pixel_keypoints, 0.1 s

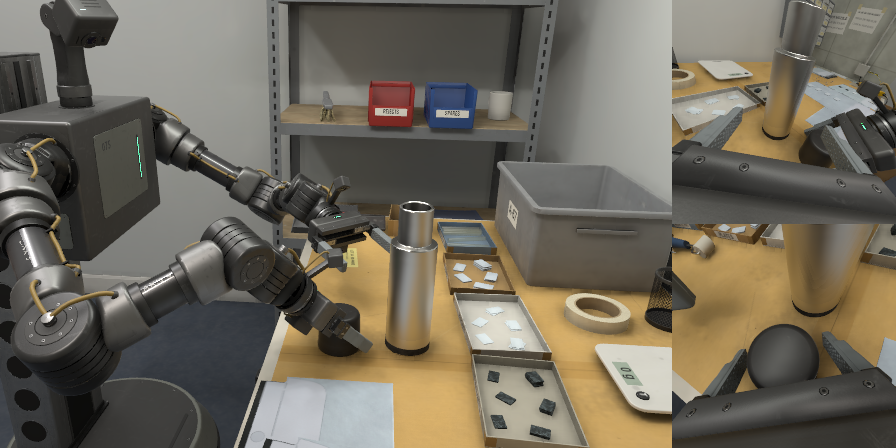R 16 182 937, 58 53 61, 54 30 -78, 102. L 58 59 986, 55 49 -67, -82 19 -54, 110. Camera 1275, 2 -94 -35

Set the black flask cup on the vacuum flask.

R466609500496640484522672517
